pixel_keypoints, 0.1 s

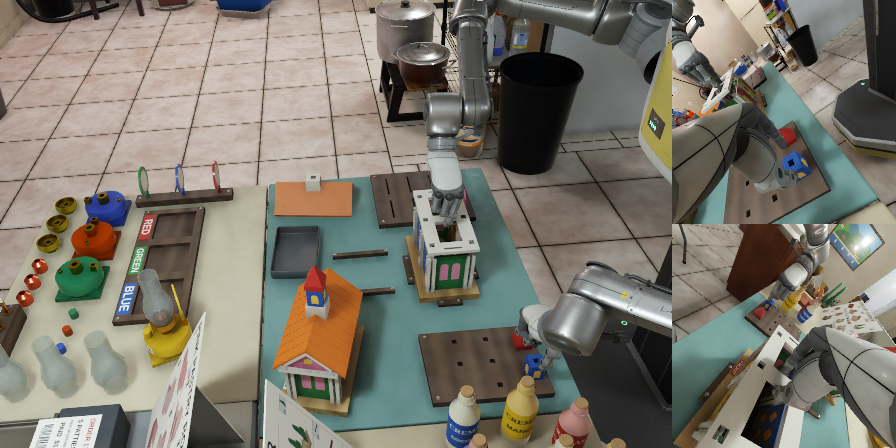R 243 -17 1332, -4 76 64, 7 65 -76, 7, tips 16 36 134, 16 69 135, 7 48 68, -12 47 60. L 386 244 1133, 5 77 64, 7 64 -77, 22, tips 14 -24 134, 16 -77 135, 7 -47 80, -11 -44 71. Base. Camera 1008, -5 -77 -64

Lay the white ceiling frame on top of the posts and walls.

R616421501606483499607492503t501516494i502484495m500500500r500500500 L712626500705705498696675502t501499500i500500500m500500500r500500500 B500500500
